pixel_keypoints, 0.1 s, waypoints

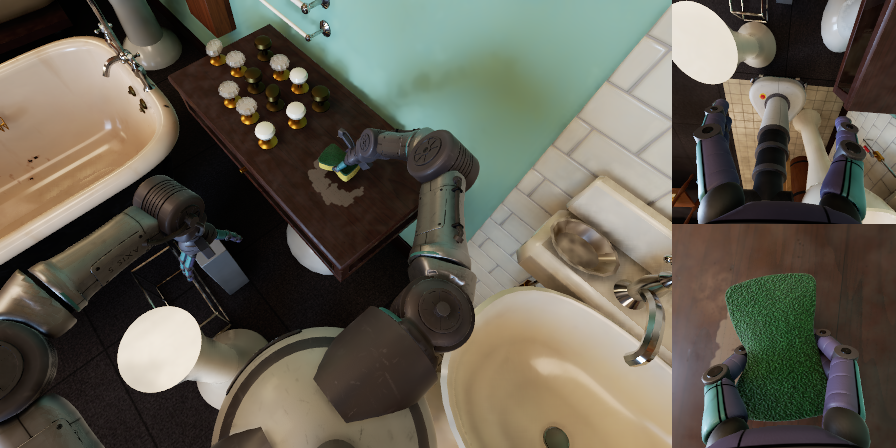R 14 -159 892, -43 6 90, 62 -70 34, 33, tips 0 -25 96, 8 18 97, -8 19 97. L -208 53 593, 0 44 90, 76 -58 29, 83, tips 0 50 96, 8 -49 97, -8 -49 97. Camera 1468, 0 -44 -90

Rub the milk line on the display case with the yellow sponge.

R541398480509430477516413474t500510498i500493498m500492499 L350499498
